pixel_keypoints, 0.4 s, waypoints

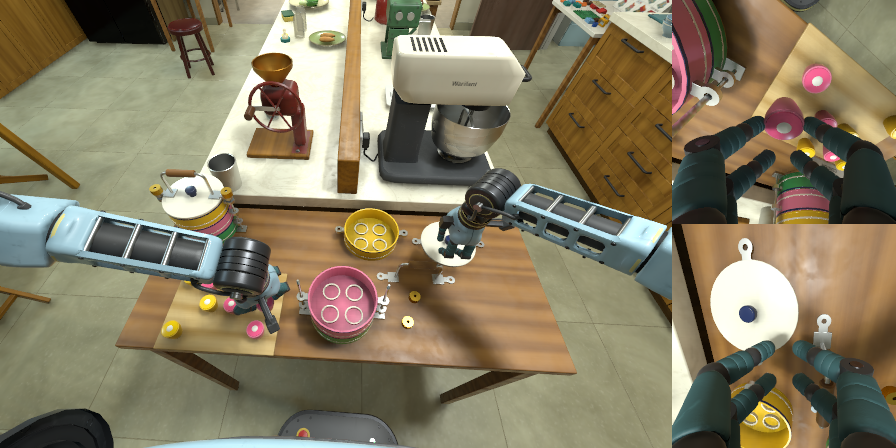R 274 48 695, 1 46 89, -7 89 -46, 15, tips 19 -16 131, 19 16 131, -19 16 131, -19 -16 131. L -157 144 600, -13 39 91, -87 39 -29, 33, tips 19 24 131, 19 -24 131, -19 -16 129, -19 14 129. Base. Head 4 53. Camera 683, 0 -60 -80

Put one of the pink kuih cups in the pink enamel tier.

R631494500t500500500i500501500m500500500r500500500 L473583343459614369476597370t500494499i500510497m500500500r500500500 E500500
